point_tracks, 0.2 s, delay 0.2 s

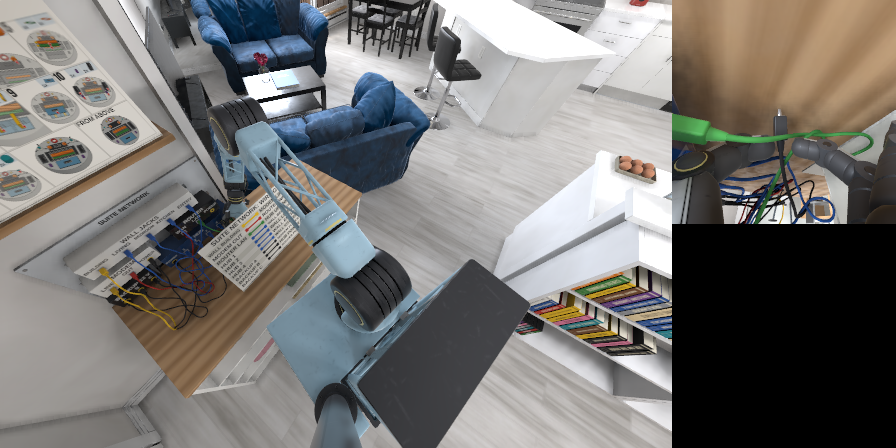R -488 48 1107, -17 86 49, 95 28 -16, 17, tips 0 -22 158, 30 122 159, 0 19 160, -30 124 157. Base. Camera 1808, 0 -54 -84
0: (235.2, 211.3, 1.049)
1: (233.1, 231.6, 1.110)
2: (239.6, 233.8, 1.104)
3: (0.000, -0.022, 0.158)
4: (0.030, 0.122, 0.159)
5: (0.000, 0.019, 0.160)
6: (-0.030, 0.124, 0.157)
base: (0.000, 0.000, 0.000)

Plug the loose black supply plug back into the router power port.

0: (234.8, 211.6, 1.050)
1: (233.5, 232.2, 1.110)
2: (238.5, 233.8, 1.106)
3: (0.000, -0.017, 0.158)
4: (0.030, 0.125, 0.157)
5: (0.000, 0.013, 0.160)
